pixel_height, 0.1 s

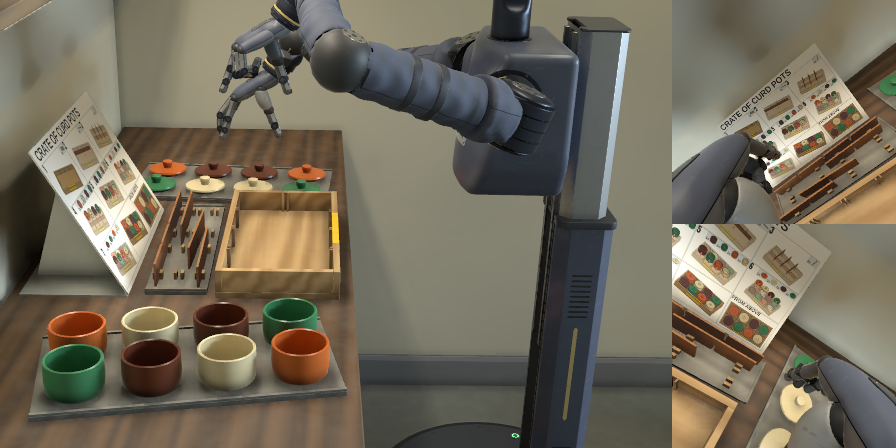R -171 592 2014, 4 100 -8, -100 5 3, 96, tips 15 -12 123, 21 106 124, 4 106 125, -13 107 122, -28 104 102. L -141 432 1765, 0 100 0, 100 0 0, 72, tips 15 12 123, 15 -106 124, 6 -44 74, -10 -41 66, -21 -39 60. Base. Camera 762, 1 37 93, 100 -2 0

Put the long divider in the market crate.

R244136171506496503500 L254087330t500500500i500500500m500500500r500500500l500500500 B500500500
